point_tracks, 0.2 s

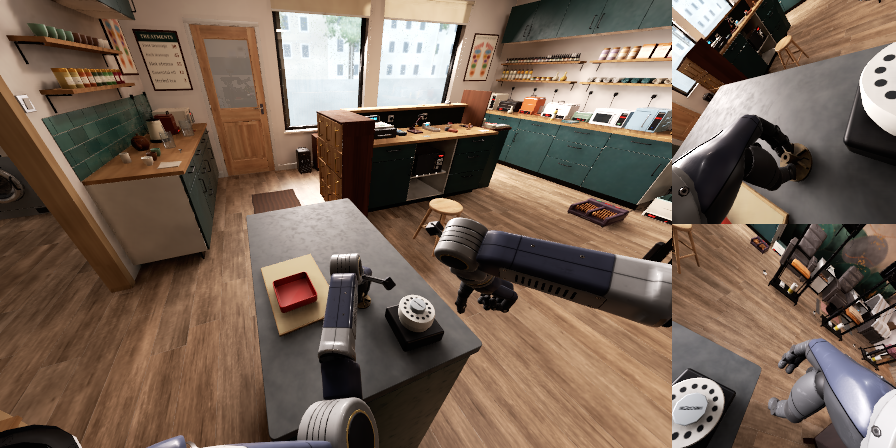R 310 183 532, 1 84 54, 97 -14 21, 46, tips 15 16 124, 23 77 126, 6 77 125, -10 40 66, -22 39 60. L 82 225 754, 0 84 54, -39 49 -77, 17, tips 15 -31 124, 24 -63 126, 6 -62 126, -10 -40 66, -22 -39 59. Base. Camera 1489, 0 -84 -54
0: (491.6, 264.4, 0.466)
1: (460.1, 307.2, 0.524)
2: (484.9, 300.8, 0.539)
3: (0.015, 0.016, 0.124)
4: (0.023, 0.077, 0.126)
5: (0.006, 0.077, 0.125)
6: (-0.010, 0.040, 0.066)
7: (-0.022, 0.039, 0.060)
10: (363.1, 265.4, 0.689)
11: (358.8, 297.6, 0.740)
12: (362.3, 289.3, 0.768)
13: (0.015, -0.031, 0.124)
14: (0.024, -0.063, 0.126)
15: (0.006, -0.062, 0.126)
16: (-0.010, -0.040, 0.066)
17: (-0.022, -0.039, 0.059)
base: (0.000, 0.000, 0.000)

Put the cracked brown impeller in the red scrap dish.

0: (491.6, 264.4, 0.466)
1: (460.0, 307.3, 0.524)
2: (484.9, 300.8, 0.539)
3: (0.014, 0.016, 0.124)
7: (-0.021, 0.039, 0.060)
10: (363.2, 265.4, 0.689)
11: (359.2, 296.6, 0.743)
12: (362.0, 290.2, 0.765)
13: (0.015, -0.035, 0.124)
14: (0.024, -0.057, 0.126)
15: (0.006, -0.056, 0.125)
17: (-0.021, -0.039, 0.059)
